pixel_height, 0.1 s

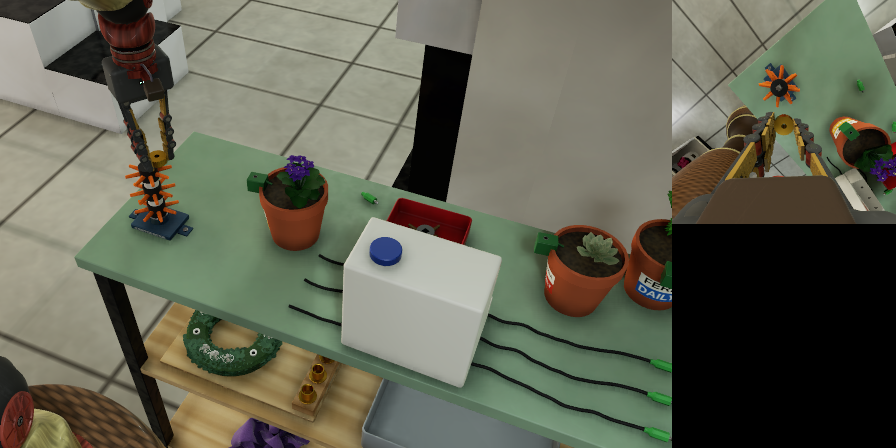R -295 701 876, 0 100 -2, 84 1 54, 29. Base. Camera 914, 1 70 71, 100 -1 0

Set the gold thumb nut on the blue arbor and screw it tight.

R145141211501482501471 B500500500
